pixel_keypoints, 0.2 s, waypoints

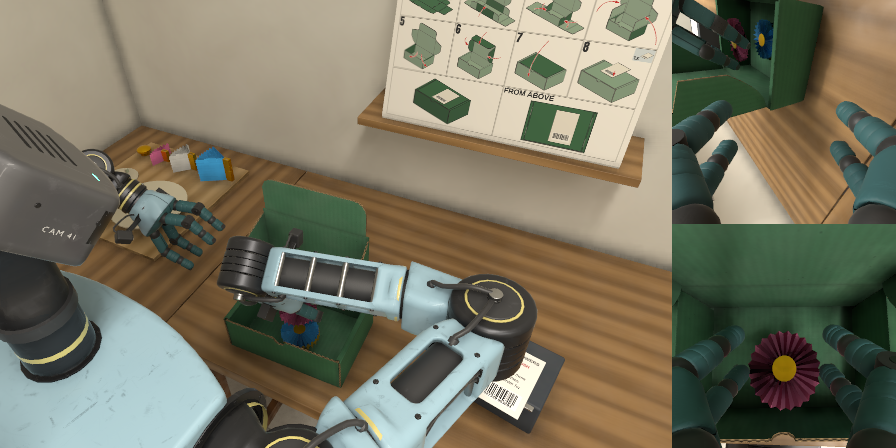R -62 129 844, 24 33 91, 91 25 -33, 59, tips 18 -38 131, 19 38 131, -19 38 132, -19 -38 131. L -246 38 904, 78 58 24, -57 50 65, 80, tips 19 48 131, 19 -48 131, -19 -48 132, -19 48 131. Base. Camera 1509, -3 -75 -66

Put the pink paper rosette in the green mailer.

R441606527444615524487637523t500500500i500501500m500499499r500502500 L309472500t500500500i500500500m500500500r500500500 B500500500
